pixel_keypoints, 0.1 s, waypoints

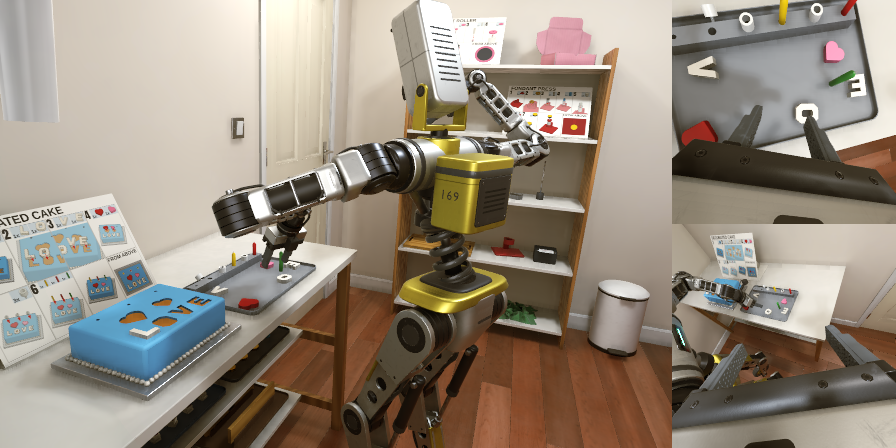R 283 -334 1459, -79 61 1, -15 -21 97, 110. L -174 106 1297, -35 76 54, 72 -15 68, 59. Base. Camera 527, 4 -97 -26

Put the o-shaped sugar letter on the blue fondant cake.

R615311500593344500579345500 L462512544457552540439562535 B500500500
